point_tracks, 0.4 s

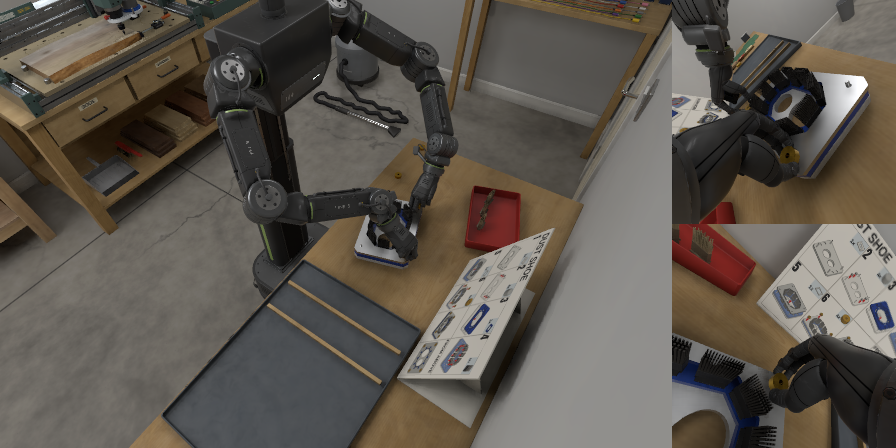R 197 82 1170, 5 62 78, 80 44 -41, 17, tips 12 23 104, 20 51 105, 5 53 105, -8 33 49, -18 33 45. L 258 -60 1283, 6 62 78, 56 -67 48, 16, tips 13 -25 104, 21 -55 105, 5 -53 105, -9 -34 48, -18 -34 43. Base. Camera 1873, -5 -63 -78
0: (407.0, 226.0, 1.076)
1: (397.9, 248.6, 1.177)
2: (408.9, 254.6, 1.162)
3: (0.012, 0.023, 0.104)
4: (0.020, 0.051, 0.105)
5: (0.005, 0.053, 0.105)
6: (-0.008, 0.033, 0.049)
7: (-0.018, 0.033, 0.045)
10: (420.5, 177.1, 1.189)
11: (419.3, 200.3, 1.291)
12: (414.0, 207.7, 1.274)
13: (0.013, -0.025, 0.104)
14: (0.021, -0.055, 0.105)
15: (0.005, -0.053, 0.105)
16: (-0.009, -0.034, 0.048)
17: (-0.018, -0.034, 0.043)
base: (0.000, 0.000, 0.000)

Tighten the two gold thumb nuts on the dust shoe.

0: (407.4, 225.5, 1.076)
1: (401.0, 249.1, 1.174)
2: (406.5, 253.8, 1.163)
3: (0.015, 0.039, 0.100)
4: (0.018, 0.043, 0.102)
5: (0.005, 0.045, 0.102)
6: (-0.009, 0.034, 0.048)
7: (-0.018, 0.034, 0.044)
10: (420.8, 176.9, 1.189)
11: (418.9, 202.2, 1.286)
12: (414.4, 205.9, 1.278)
13: (0.015, -0.039, 0.099)
14: (0.019, -0.045, 0.103)
15: (0.005, -0.046, 0.102)
16: (-0.008, -0.035, 0.048)
